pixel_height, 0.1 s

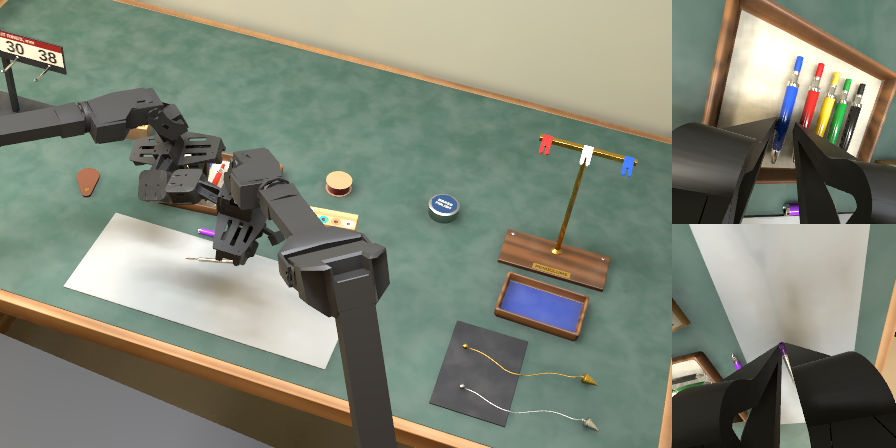R -75 1150 1044, -10 99 8, -25 5 -97, 5. L -156 1204 1252, 31 93 17, 94 -27 -22, 17. Camera 1220, 4 72 70, 100 -6 0

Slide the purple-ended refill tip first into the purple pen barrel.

R231255075507537504496 L196183016499500501499
